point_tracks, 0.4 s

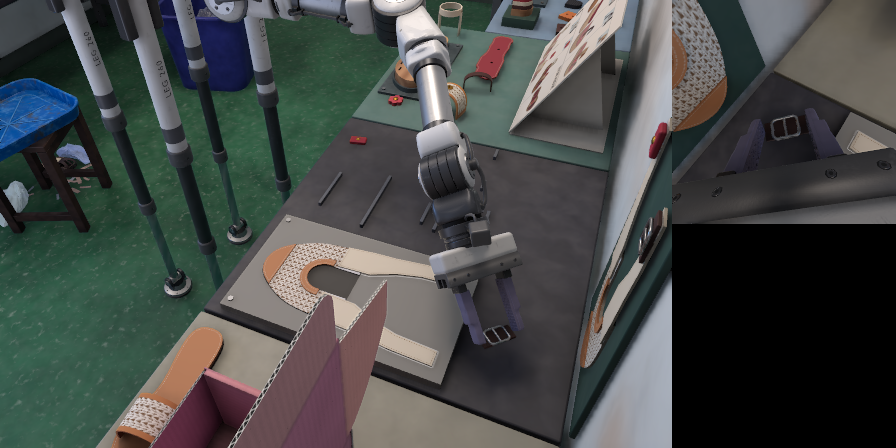R 220 143 750, 29 95 -8, -94 27 -21, 48. Base. Camera 1485, -5 -72 -69
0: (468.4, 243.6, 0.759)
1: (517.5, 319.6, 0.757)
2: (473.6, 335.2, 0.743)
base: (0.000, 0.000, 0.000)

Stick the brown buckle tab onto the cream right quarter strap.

0: (455.7, 241.7, 0.764)
1: (485.0, 327.3, 0.752)
2: (441.3, 330.0, 0.753)
